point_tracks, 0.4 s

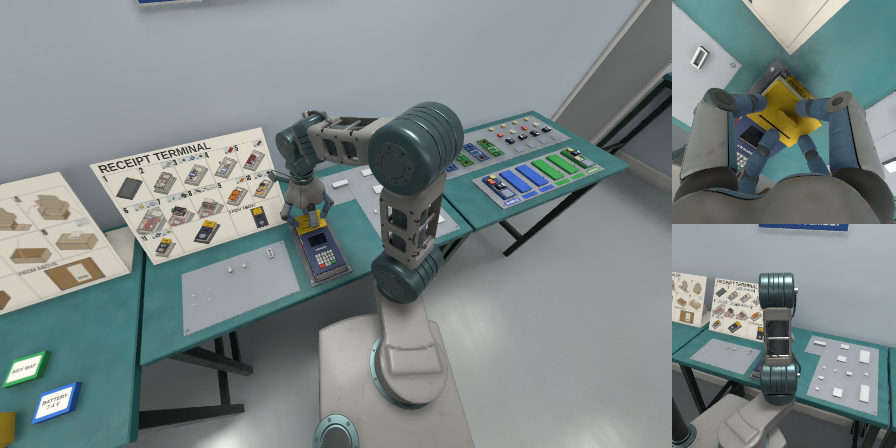R -81 -17 721, 2 62 78, 92 -31 23, 67, tips 0 -43 157, 34 0 156, 0 43 158, -22 0 152. Base. Camera 636, 0 -59 -81
0: (303.7, 188.5, 0.627)
1: (294.9, 221.8, 0.711)
2: (321.7, 213.1, 0.731)
3: (0.000, -0.043, 0.157)
4: (0.034, 0.000, 0.156)
5: (0.000, 0.043, 0.158)
6: (-0.022, 0.000, 0.152)
base: (0.000, 0.000, 0.000)

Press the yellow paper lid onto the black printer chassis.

0: (304.2, 191.2, 0.636)
1: (297.8, 223.1, 0.721)
2: (319.7, 215.9, 0.738)
3: (0.000, -0.030, 0.154)
4: (0.021, 0.000, 0.152)
5: (0.000, 0.023, 0.152)
